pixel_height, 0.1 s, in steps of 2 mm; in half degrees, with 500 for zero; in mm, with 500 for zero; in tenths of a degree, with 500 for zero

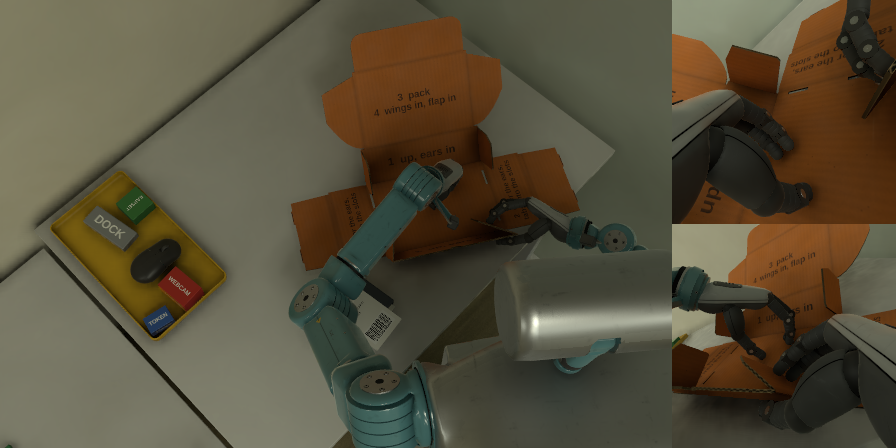R 311 1380 591, -89 38 -27, -29 0 96, 33, tips 15 27 124, 21 72 126, 4 77 125. L 207 1403 682, 0 100 1, -57 0 -82, 38, tips 15 -20 124, 21 -73 125, 4 -74 125. Base. Camera 2180, -1 92 40, 100 1 0

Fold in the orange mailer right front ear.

R492232399500500500495t500502500i500495499m500499500 L439196384500500500497t500498500i500501500m500501501 B500500500
